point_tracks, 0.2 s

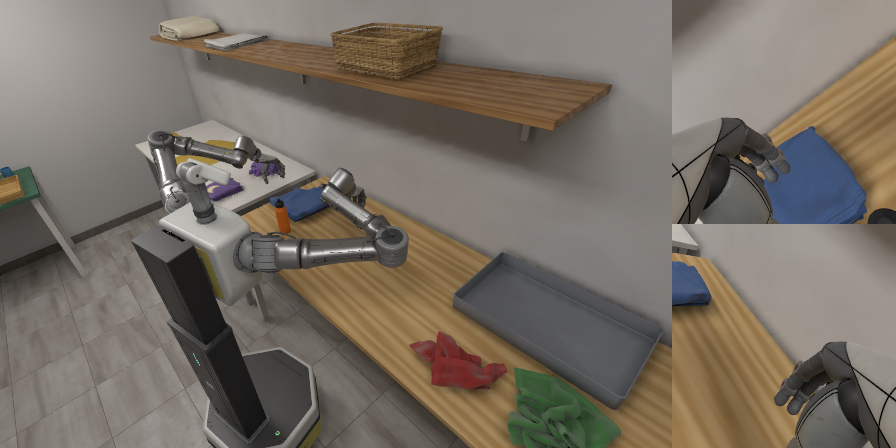R 74 -58 1557, 10 81 58, 44 -56 70, 46, tips 14 20 134, 25 82 135, 7 82 135, -12 83 132. L -303 -226 1824, 9 81 58, -77 43 -47, 69, tips 12 -8 134, 25 -93 135, 7 -93 135, -12 -94 131. Base. Camera 1131, -9 -81 -58
0: (350.5, 184.4, 1.488)
1: (349.3, 213.4, 1.534)
2: (355.6, 205.1, 1.580)
3: (0.014, 0.020, 0.134)
4: (0.025, 0.082, 0.135)
5: (0.007, 0.082, 0.135)
6: (-0.012, 0.083, 0.132)
10: (268.8, 155.0, 1.754)
11: (265.9, 180.6, 1.803)
12: (281.2, 174.0, 1.845)
13: (0.012, -0.008, 0.134)
14: (0.025, -0.093, 0.135)
15: (0.007, -0.093, 0.135)
16: (-0.012, -0.094, 0.131)
base: (0.000, 0.000, 0.000)

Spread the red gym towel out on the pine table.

0: (350.4, 184.4, 1.488)
1: (349.2, 213.4, 1.534)
2: (355.6, 205.1, 1.580)
3: (0.013, 0.020, 0.134)
10: (268.7, 155.0, 1.754)
11: (265.8, 180.6, 1.803)
12: (281.2, 174.0, 1.845)
15: (0.007, -0.094, 0.135)
16: (-0.012, -0.093, 0.131)
base: (-0.032, -0.055, -0.039)
